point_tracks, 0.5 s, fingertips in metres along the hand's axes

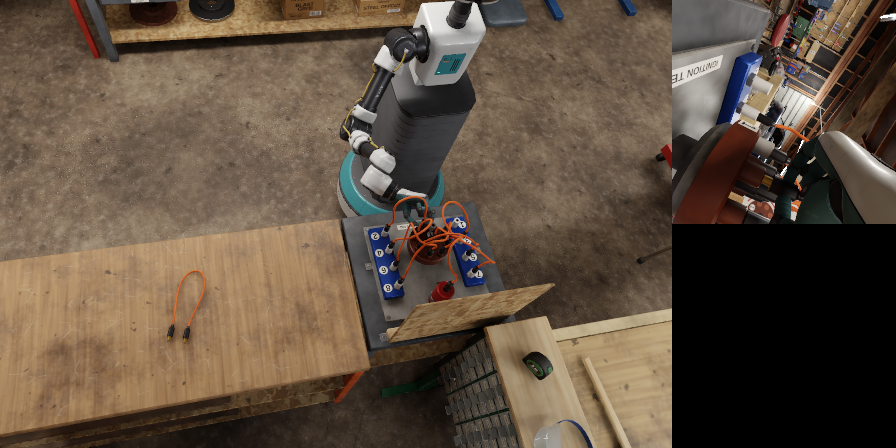R 285 7 1593, 34 92 -20, 93 -31 20, 2, tips 18 36 105, 18 60 107, 7 45 63, -10 43 56, -22 42 51. Base. Camera 2387, 10 -45 -89
0: (410.2, 191.4, 1.618)
1: (421.2, 226.4, 1.591)
2: (427.3, 224.3, 1.595)
3 thumb: (0.018, 0.036, 0.105)
4 index: (0.018, 0.060, 0.107)
5 middle: (0.007, 0.045, 0.063)
6 ring: (-0.010, 0.043, 0.056)
7 little: (-0.022, 0.042, 0.051)
base: (0.000, 0.000, 0.000)

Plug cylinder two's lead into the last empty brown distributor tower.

0: (409.1, 193.5, 1.625)
1: (420.1, 228.5, 1.601)
2: (425.7, 226.6, 1.605)
3 thumb: (0.022, 0.063, 0.086)
4 index: (0.026, 0.031, 0.082)
6 ring: (-0.011, 0.043, 0.055)
7 little: (-0.021, 0.041, 0.052)
